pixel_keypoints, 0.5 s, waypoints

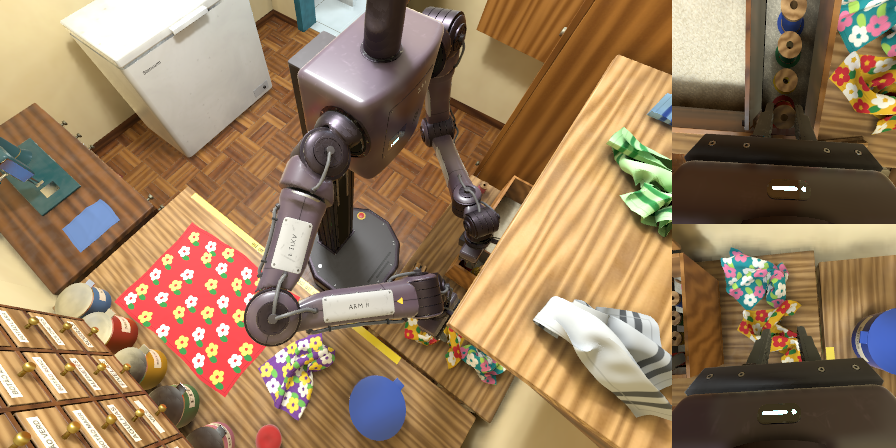R 288 274 814, 43 63 64, -62 73 -31, 37. L 417 110 956, 25 55 80, -62 73 -30, 27. Base. Camera 1879, -4 -41 -91

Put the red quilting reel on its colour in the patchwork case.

L637525513630561514637548511
